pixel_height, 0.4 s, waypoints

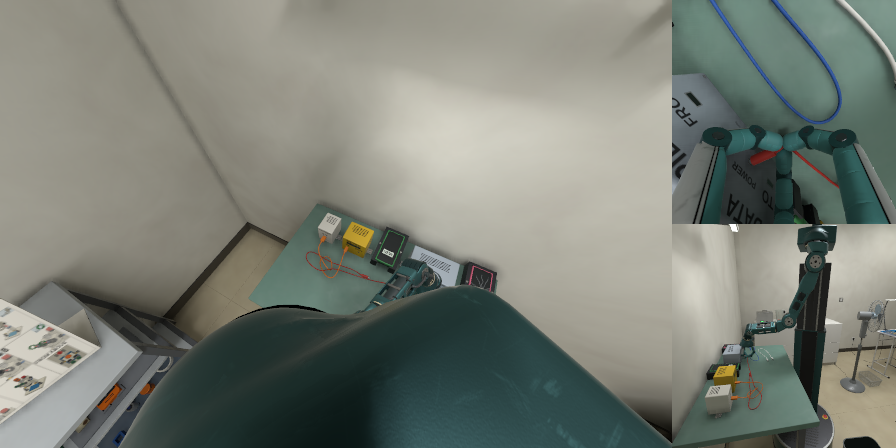R 306 866 253, 1 100 1, -100 1 -4, 3, tips 0 -11 136, 6 4 138, -10 6 136. Base. Head -38 57. Camera 896, 0 84 54, 100 0 0

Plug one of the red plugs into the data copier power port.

R416287034500500500497t500502499i492496494m505497497 B500500501
